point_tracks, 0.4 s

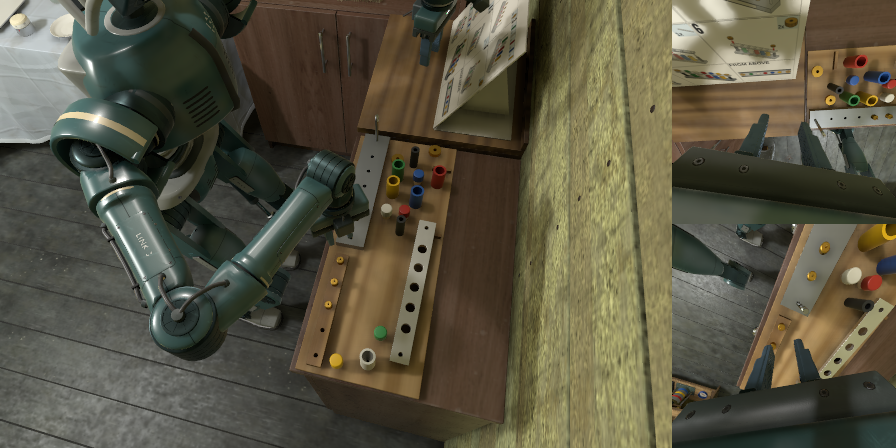R 7 22 877, 7 48 87, 92 -38 14, 28. L 208 -378 981, 7 49 87, -51 76 -39, 42. Base. Camera 917, -7 -49 -87
0: (334.2, 202.4, 0.772)
1: (327.1, 238.7, 0.873)
2: (349.5, 229.4, 0.880)
10: (436.1, 1.6, 0.876)
11: (422.9, 60.5, 0.968)
12: (434.9, 43.4, 0.993)
base: (0.000, 0.000, 0.000)

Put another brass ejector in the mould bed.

0: (322.1, 259.2, 0.772)
1: (316.3, 289.1, 0.873)
2: (338.9, 279.5, 0.880)
10: (436.0, 1.6, 0.876)
11: (422.8, 60.5, 0.968)
12: (434.8, 43.4, 0.993)
